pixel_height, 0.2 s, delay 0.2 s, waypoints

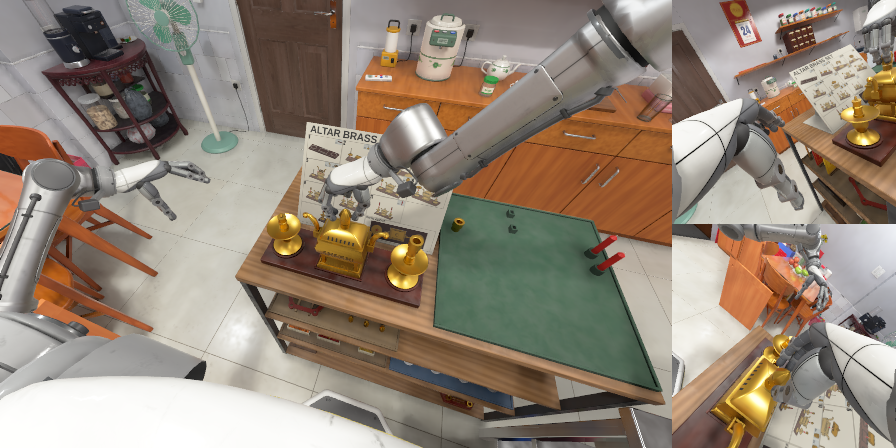R 19 444 389, -1 100 1, -98 -1 17, 31, tips 15 27 134, 25 75 135, 7 74 135, -11 43 71. L -373 475 473, 44 89 12, -55 38 -75, 104, tips 9 10 133, 25 -112 135, 6 -113 135, -11 -113 131. Base. Camera 652, 0 78 63, 100 0 0

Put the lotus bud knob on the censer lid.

R344213210499456499499t500500500m500499500r500500500 L187196177499501501500 B500500500
